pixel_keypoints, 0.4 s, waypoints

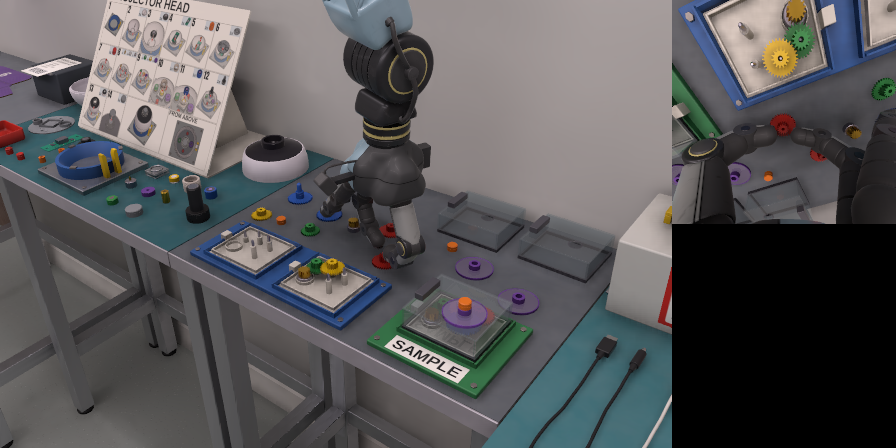R 68 38 952, 3 83 55, -45 -49 75, 16, tips 0 -21 158, 30 122 159, 0 18 160, -30 124 157. Camera 1348, -5 -85 -52

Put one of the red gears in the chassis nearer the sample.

R548437505554557503541535507t500500500i500503497m500500500r500500500
